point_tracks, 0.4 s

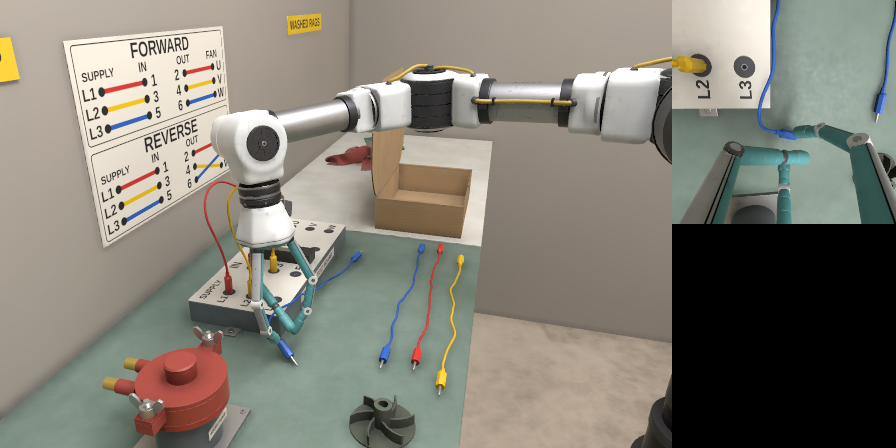R -86 162 802, 10 95 30, 69 15 -70, 32, tips 0 28 181, 17 10 200, -17 10 199. Base. Camera 514, 0 -92 -40
0: (268.3, 255.9, 0.765)
1: (268.6, 323.6, 0.820)
2: (289.7, 333.6, 0.783)
3: (0.000, 0.028, 0.181)
4: (0.017, 0.010, 0.200)
5: (-0.017, 0.010, 0.199)
base: (0.000, 0.000, 0.000)

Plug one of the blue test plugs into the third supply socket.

0: (268.1, 269.6, 0.776)
1: (268.4, 335.5, 0.831)
2: (289.2, 345.9, 0.794)
